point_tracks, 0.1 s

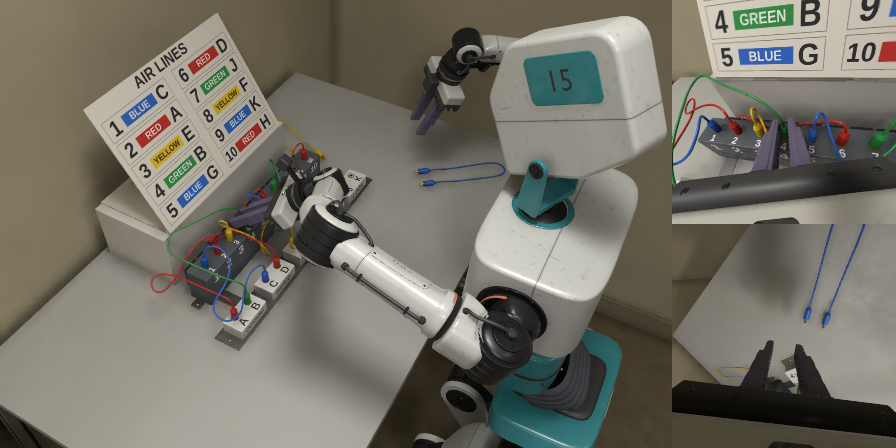R 205 -249 1650, -31 52 79, 23 85 -47, 36. L -215 -12 1484, -80 25 55, 25 -70 67, 14. Base. Camera 1173, 1 -69 -72
0: (439.0, 88.8, 1.554)
1: (414.8, 113.3, 1.663)
2: (421.5, 131.0, 1.636)
10: (278.6, 203.3, 1.418)
11: (240.7, 212.5, 1.495)
12: (235.5, 222.9, 1.473)
base: (0.000, 0.000, 0.000)

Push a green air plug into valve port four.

0: (439.2, 88.9, 1.554)
1: (415.0, 113.3, 1.663)
2: (421.6, 131.0, 1.636)
10: (278.6, 203.4, 1.418)
11: (241.8, 210.4, 1.500)
12: (234.4, 225.2, 1.468)
